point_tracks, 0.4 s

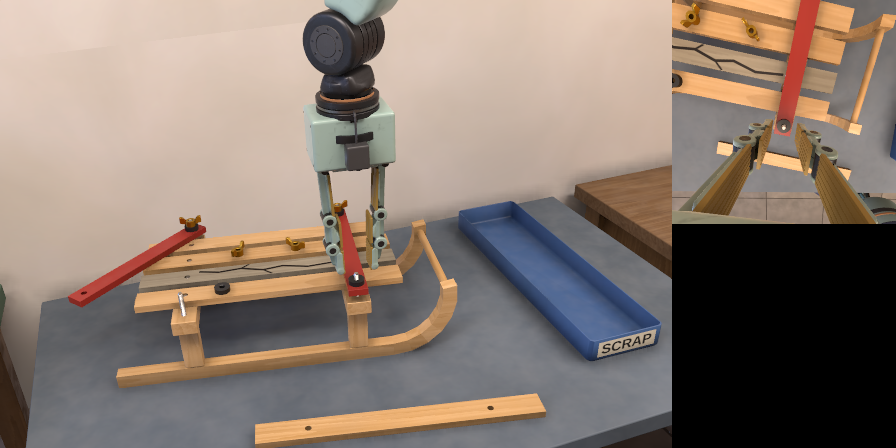R 31 47 1078, 6 88 47, 98 -14 14, 40. Base. Camera 764, -5 -88 -47
0: (350.8, 183.9, 1.021)
1: (335.7, 255.6, 1.074)
2: (372.9, 250.1, 1.082)
base: (0.000, 0.000, 0.000)

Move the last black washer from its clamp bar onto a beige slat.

0: (351.7, 199.6, 1.035)
1: (336.5, 269.8, 1.087)
2: (373.2, 264.4, 1.096)
